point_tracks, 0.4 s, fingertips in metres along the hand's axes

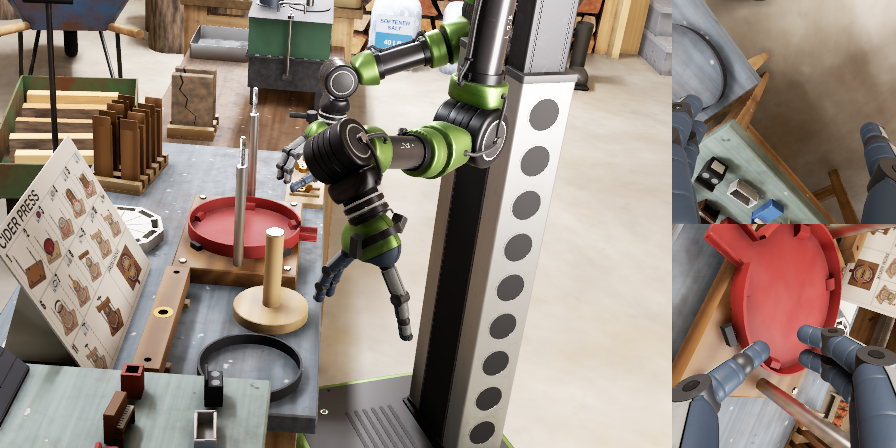R -95 -92 1927, -59 79 -15, -45 -48 -76, 23, tips 0 -21 146, 12 19 147, -12 19 147. L 40 123 1323, -8 89 45, 77 34 -54, 126, tips 0 75 145, 12 -74 147, -12 -74 147. Base. Camera 905, 8 -89 -44
0: (323.9, 134.6, 1.945)
1: (294.9, 184.2, 1.944)
2: (284.9, 173.7, 1.911)
3 thumb: (0.000, -0.021, 0.146)
4 index: (0.012, 0.019, 0.147)
5 middle: (-0.012, 0.019, 0.147)
10: (371.0, 235.0, 1.269)
11: (403.9, 329.2, 1.283)
12: (324.2, 289.4, 1.362)
13 thumb: (0.000, 0.075, 0.145)
14 index: (0.012, -0.074, 0.147)
15 middle: (-0.012, -0.074, 0.147)
base: (0.000, 0.000, 0.000)

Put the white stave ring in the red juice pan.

0: (293.6, 125.4, 1.902)
1: (280.9, 185.5, 1.942)
2: (256.7, 169.2, 1.842)
3 thumb: (0.000, -0.058, 0.146)
4 index: (0.012, 0.058, 0.147)
5 middle: (-0.012, 0.058, 0.147)
10: (371.0, 235.1, 1.269)
11: (403.9, 329.2, 1.283)
12: (324.2, 289.5, 1.362)
